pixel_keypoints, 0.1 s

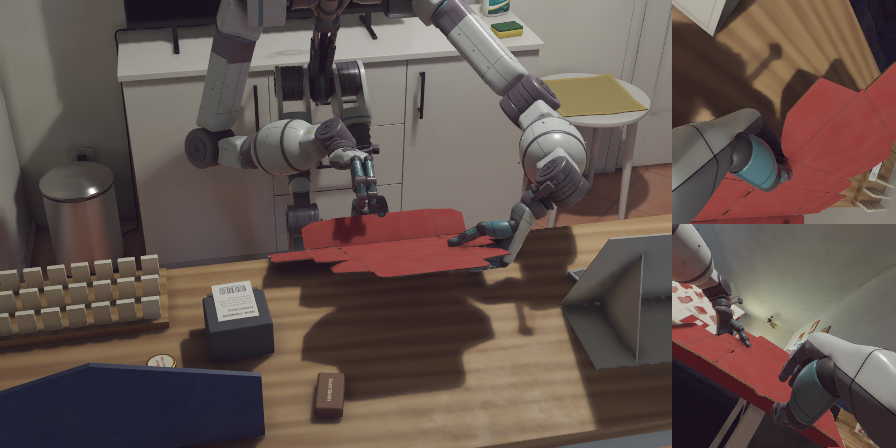R 68 -45 2062, 16 94 -31, 12 -33 -93, 37, tips 21 29 153, 30 86 155, 6 87 154. L 251 48 1856, -99 7 16, -9 -99 -12, 0, tips 22 -50 153, 29 -67 155, 7 -67 154. Base. Camera 1902, 0 -84 -54

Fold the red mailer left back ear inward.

R522390485530468490535460493t500500500i501500500m501500500 L677528500618525500619543500t505465483i499524488m500511495 B500500500
